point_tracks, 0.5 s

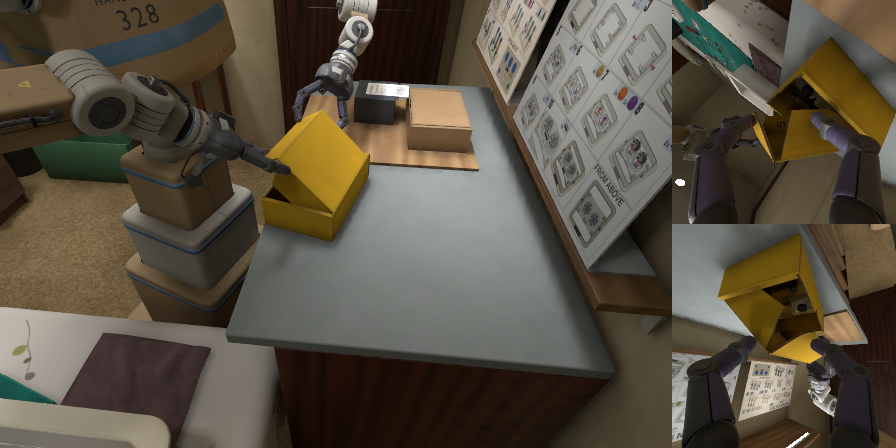R -118 -114 702, 58 16 80, -66 -47 58, 64, tips 0 -41 146, 0 39 146. L -45 -213 859, -38 91 -17, 79 42 45, 64, tips 0 40 146, 0 -41 147. Base. Camera 535, 1 -74 -67
0: (212.7, 136.3, 0.607)
1: (282.3, 168.2, 0.678)
2: (255.7, 150.4, 0.727)
3: (0.000, -0.041, 0.146)
4: (0.000, 0.039, 0.146)
10: (335.3, 78.8, 0.880)
11: (329.5, 135.4, 0.878)
12: (298.0, 114.8, 0.840)
13: (0.000, 0.040, 0.146)
14: (0.000, -0.041, 0.147)
base: (0.000, 0.000, 0.000)

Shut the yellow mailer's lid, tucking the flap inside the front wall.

0: (244.4, 126.8, 0.617)
1: (299.8, 156.6, 0.712)
2: (263.1, 143.8, 0.744)
4: (0.000, 0.040, 0.146)
10: (335.3, 79.1, 0.880)
11: (329.0, 135.4, 0.877)
12: (298.5, 115.4, 0.840)
14: (0.000, -0.039, 0.147)
